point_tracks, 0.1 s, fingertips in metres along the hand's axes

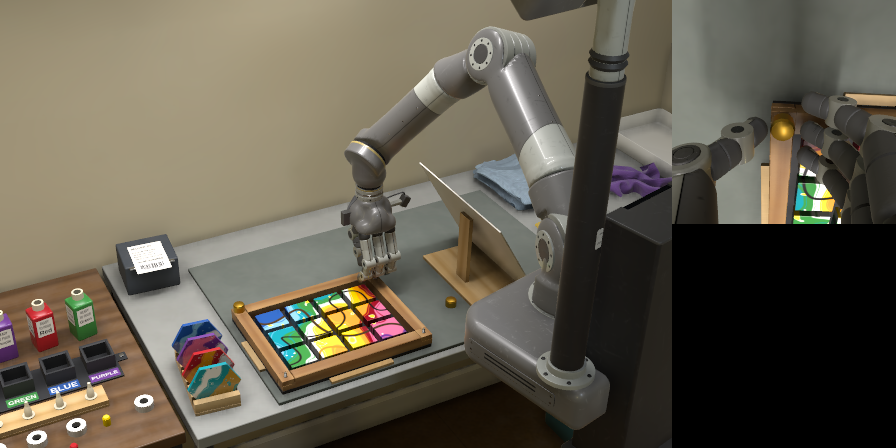R 72 89 2325, 1 85 53, 45 47 -76, 31, tips 0 -28 176, 30 25 178, 0 26 178, -30 25 178. Base. Camera 1363, -1 -85 -52
0: (368.0, 216.8, 2.262)
1: (362.3, 257.3, 2.345)
2: (373.1, 268.7, 2.305)
3 thumb: (0.000, -0.028, 0.176)
4 index: (0.030, 0.025, 0.178)
5 middle: (0.000, 0.026, 0.178)
6 ring: (-0.030, 0.025, 0.178)
base: (0.000, 0.000, 0.000)

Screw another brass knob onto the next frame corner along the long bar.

0: (368.0, 216.6, 2.262)
1: (362.7, 257.6, 2.343)
2: (372.6, 268.2, 2.307)
3 thumb: (0.000, -0.025, 0.176)
4 index: (0.030, 0.023, 0.178)
5 middle: (0.000, 0.022, 0.178)
6 ring: (-0.030, 0.024, 0.178)
